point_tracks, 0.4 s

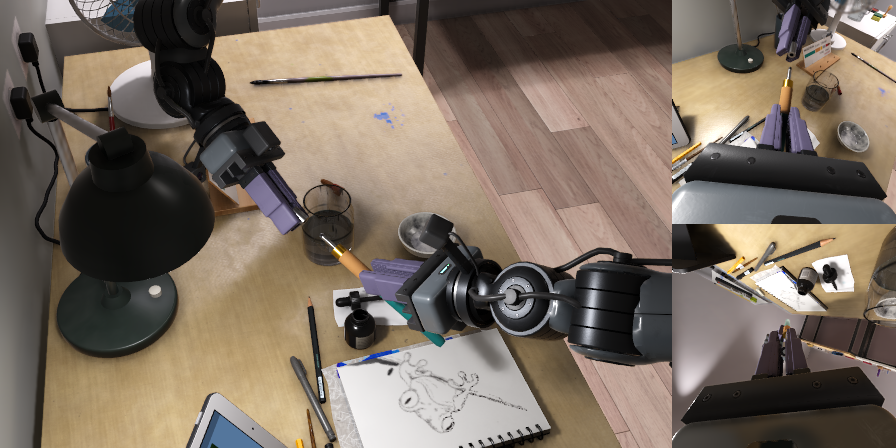R -55 -6 899, 61 79 -10, 42 -22 88, 11. L 48 61 859, -69 -6 73, 63 -55 55, 12. Base. Camera 799, -1 -70 -71
0: (230.8, 140.3, 0.911)
1: (283.5, 220.4, 0.885)
2: (295.7, 215.0, 0.913)
10: (461.1, 289.2, 0.772)
11: (385.3, 267.7, 0.868)
12: (368.5, 284.4, 0.850)
base: (0.000, 0.000, 0.000)

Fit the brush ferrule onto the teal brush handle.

0: (235.2, 144.3, 0.910)
1: (290.2, 223.7, 0.889)
2: (298.0, 220.1, 0.907)
10: (460.9, 289.2, 0.772)
11: (382.1, 270.7, 0.865)
12: (371.5, 281.2, 0.853)
